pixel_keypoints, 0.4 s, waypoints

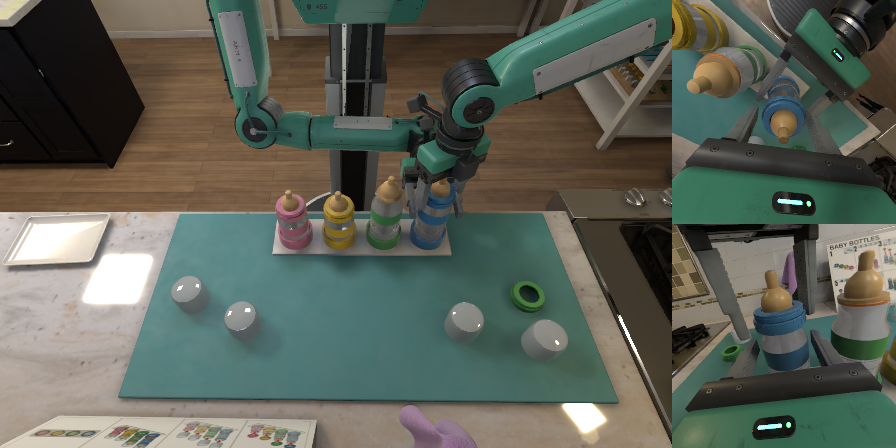R 191 -25 715, -1 82 -57, -100 0 2, 76. L 191 -55 681, 2 60 80, 89 -38 26, 74. Base. Camera 668, -2 -60 -80

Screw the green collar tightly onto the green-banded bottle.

R585386537616449541568449541 L618378500607426521599481479 B500500500
